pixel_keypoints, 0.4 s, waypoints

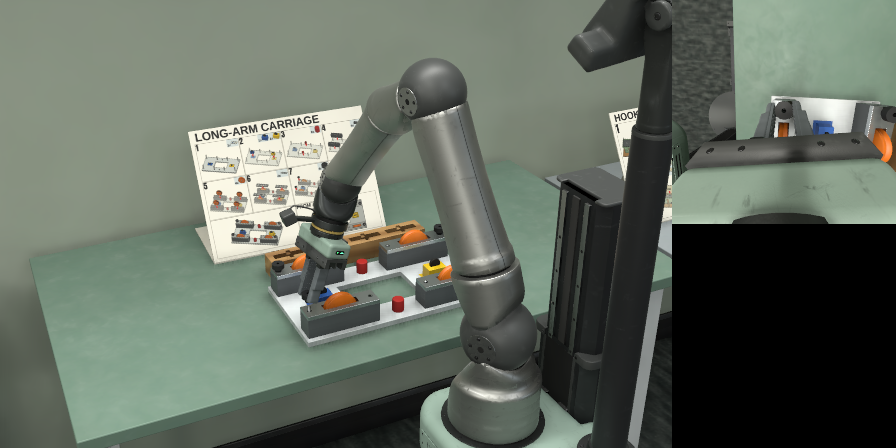R -51 129 1658, -27 92 27, -52 -38 77, 24. Base. Camera 959, -3 -89 -45

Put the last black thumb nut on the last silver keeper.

R489517502477611504469599499 B500500500
